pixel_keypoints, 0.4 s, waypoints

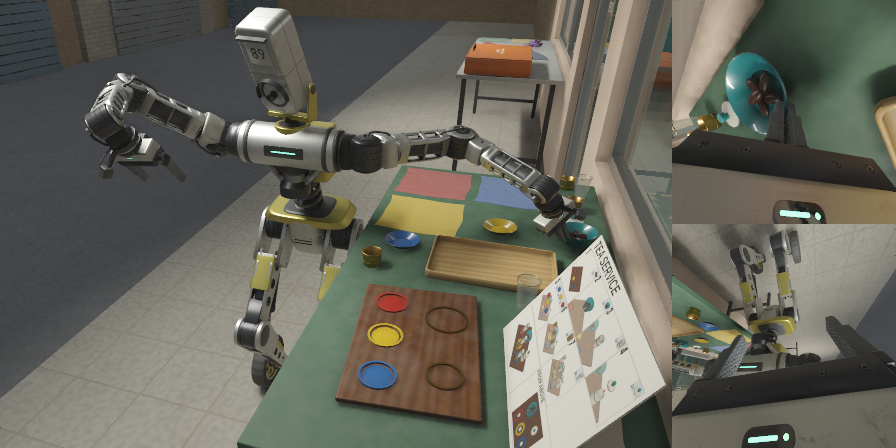R -432 -119 1311, 34 50 80, -91 -5 41, 110. L 659 37 1526, 51 62 60, -74 67 -7, 3. Base. Camera 755, 0 -89 -45

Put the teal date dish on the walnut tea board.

R295383500 L711434465716485467725473467 B500500500
